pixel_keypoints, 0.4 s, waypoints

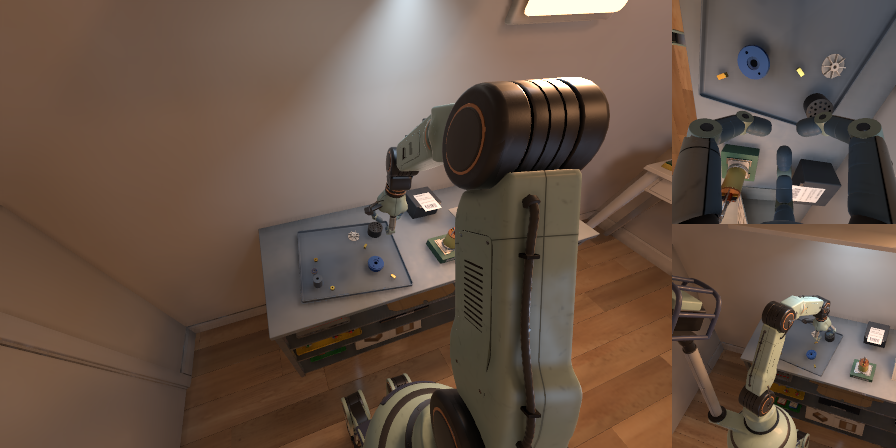R 172 2 763, 0 64 77, 0 -77 64, 31, tips 0 -24 133, 20 12 132, -20 12 132. Base. Camera 1515, 0 -67 -74

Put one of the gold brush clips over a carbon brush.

R543475550542519543532502542t500500500i500500500m500500500 B500501500
